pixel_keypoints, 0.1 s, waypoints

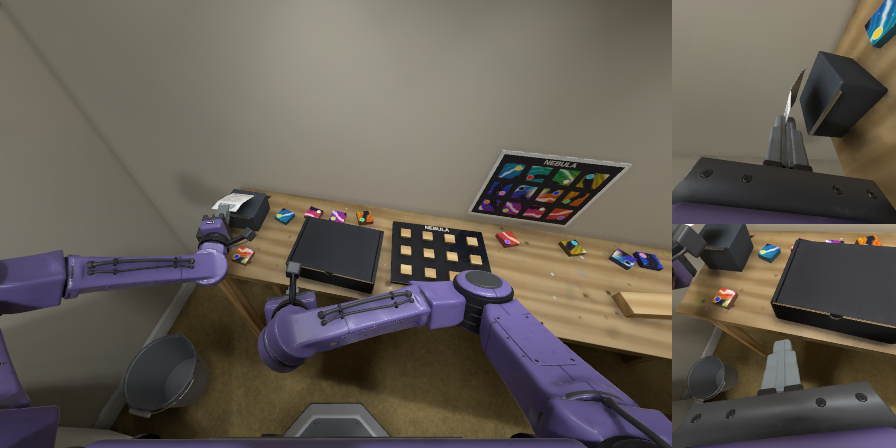R -98 159 601, -13 -7 99, 98 -14 12, 0. L -316 -39 737, -15 -66 74, 2 74 67, 0. Base. Head 0 50. Camera 679, 0 -64 -77

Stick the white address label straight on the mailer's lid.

R477597537466579525473576528 L393531481400487480399483488 B500500501 E498500
